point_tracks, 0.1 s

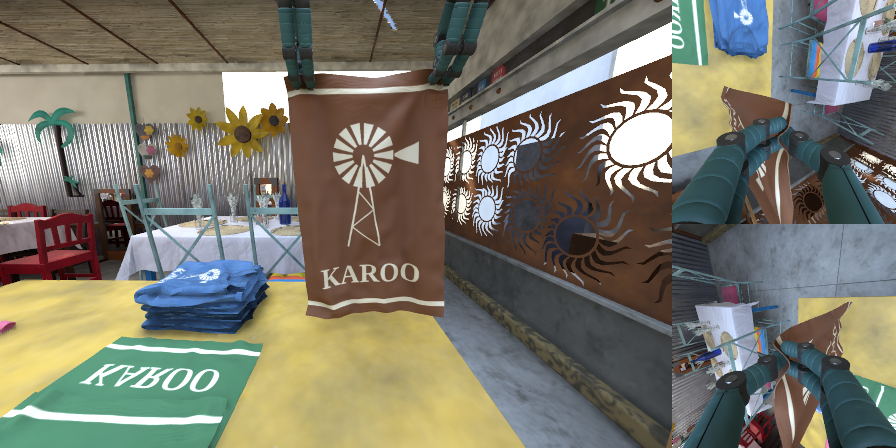R 171 -245 364, -1 69 72, 1 72 -69, 0, tips 0 -4 146, 12 5 147, -12 4 146. L -53 -240 366, 0 70 72, 1 -72 70, 0, tips 0 3 146, 12 -5 147, -12 -5 148. Base. Head 0 10. Camera 1097, 0 -98 -17
0: (474.4, -42.4, 0.277)
1: (438.2, 70.4, 0.371)
2: (442.3, 73.5, 0.357)
3: (0.000, -0.004, 0.146)
4: (0.012, 0.005, 0.147)
5: (-0.012, 0.004, 0.146)
10: (292.5, -36.4, 0.280)
11: (303.1, 74.3, 0.373)
12: (301.7, 77.5, 0.359)
13: (0.000, 0.003, 0.146)
14: (0.012, -0.005, 0.147)
15: (-0.012, -0.005, 0.148)
base: (0.000, 0.000, 0.000)
head: (0.000, 0.174)

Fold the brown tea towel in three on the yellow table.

0: (473.4, -40.5, 0.277)
1: (437.5, 71.7, 0.371)
2: (441.6, 74.9, 0.357)
3: (0.000, 0.022, 0.129)
4: (0.012, -0.017, 0.135)
5: (-0.012, -0.015, 0.136)
10: (291.7, -35.4, 0.280)
11: (302.5, 75.0, 0.373)
12: (301.1, 78.2, 0.359)
13: (0.000, -0.024, 0.128)
14: (0.012, 0.015, 0.136)
15: (-0.012, 0.019, 0.135)
